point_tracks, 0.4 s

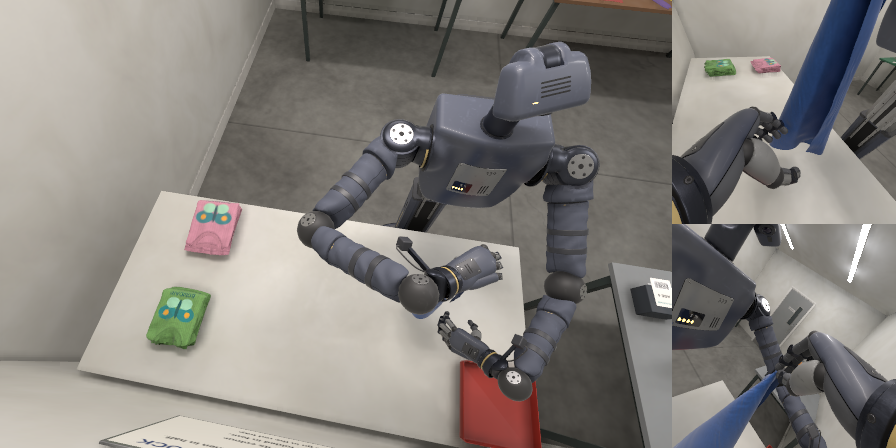R 324 84 702, 51 13 85, 75 -55 -37, 0, tips 15 45 122, 21 56 125, 4 55 124, -12 51 122, -28 53 109. L 373 291 936, 19 -29 94, 96 26 -12, 56, tips 15 -11 124, 21 -82 125, 4 -82 125, -13 -83 121, -28 -85 110. Base. Camera 1298, 1 -42 -91
0: (469.8, 258.4, 0.600)
1: (473.3, 262.1, 0.705)
2: (481.3, 257.6, 0.698)
3: (0.015, 0.045, 0.122)
4: (0.021, 0.056, 0.125)
5: (0.004, 0.055, 0.124)
6: (-0.012, 0.051, 0.122)
7: (-0.028, 0.053, 0.109)
10: (465.8, 344.7, 0.823)
11: (470.3, 322.5, 0.931)
12: (445.0, 315.1, 0.940)
13: (0.015, -0.011, 0.124)
14: (0.021, -0.082, 0.125)
15: (0.004, -0.082, 0.125)
16: (-0.013, -0.083, 0.121)
17: (-0.028, -0.085, 0.110)
base: (0.000, 0.000, 0.000)

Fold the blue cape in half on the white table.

0: (469.4, 258.3, 0.600)
1: (473.0, 262.0, 0.705)
2: (481.0, 257.6, 0.698)
3: (0.017, 0.052, 0.119)
4: (0.020, 0.049, 0.122)
5: (0.004, 0.053, 0.123)
10: (458.3, 336.9, 0.846)
11: (465.7, 315.8, 0.949)
12: (443.9, 307.4, 0.960)
13: (0.015, -0.015, 0.124)
14: (0.021, -0.080, 0.125)
15: (0.004, -0.081, 0.125)
16: (-0.013, -0.081, 0.121)
17: (-0.028, -0.083, 0.110)
